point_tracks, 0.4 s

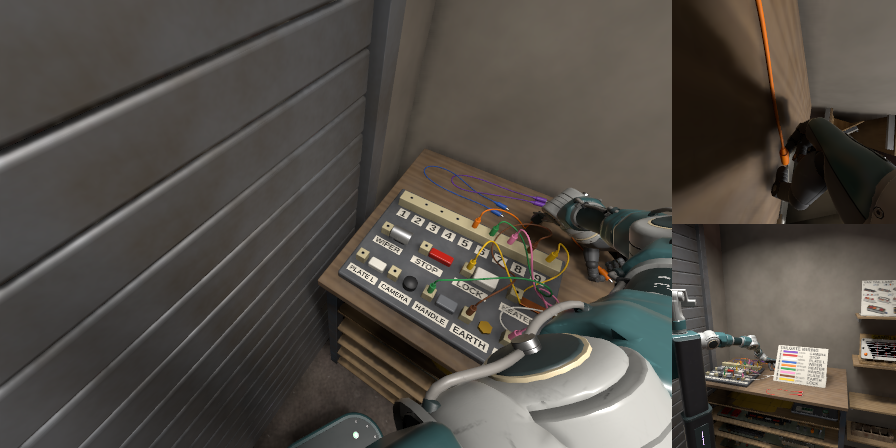R 651 138 686, 17 98 6, 97 -18 14, 11, tips 16 28 106, 18 65 107, 6 44 74, -10 41 66, -21 39 59. Base. Head -25 52. Camera 1478, 0 -62 -79
0: (602.0, 231.3, 0.678)
1: (602.4, 282.0, 0.683)
2: (613.3, 279.3, 0.688)
3: (0.016, 0.028, 0.106)
4: (0.018, 0.065, 0.107)
5: (0.006, 0.044, 0.074)
6: (-0.010, 0.041, 0.066)
7: (-0.021, 0.039, 0.059)
base: (0.000, 0.000, 0.000)
head: (-0.437, 0.906)

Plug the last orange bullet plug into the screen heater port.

0: (601.4, 231.1, 0.680)
1: (603.2, 281.4, 0.686)
2: (611.2, 279.4, 0.689)
3: (0.017, 0.033, 0.106)
4: (0.019, 0.059, 0.108)
head: (-0.436, 0.906)
